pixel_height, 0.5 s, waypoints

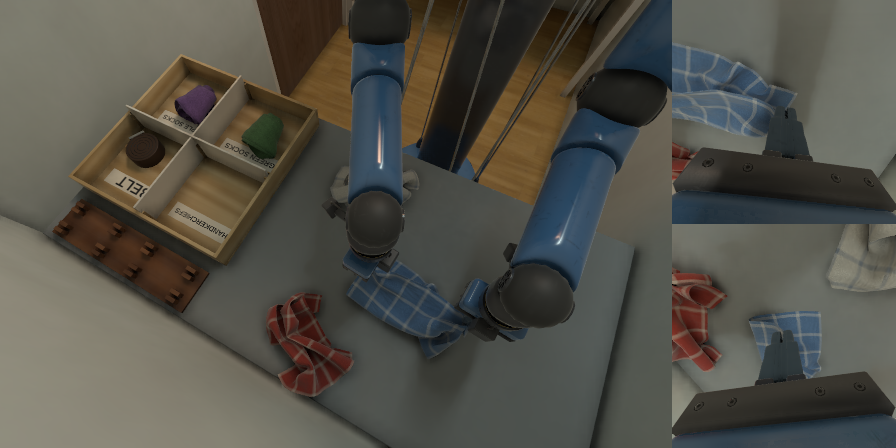R 33 630 171, 0 100 1, 56 -1 83, 2. L 219 636 71, 0 100 0, 83 0 -55, 2. Base. Camera 731, -4 93 37, 100 4 0

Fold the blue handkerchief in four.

R372259071504502498498 L471309065500498500498 B500500500
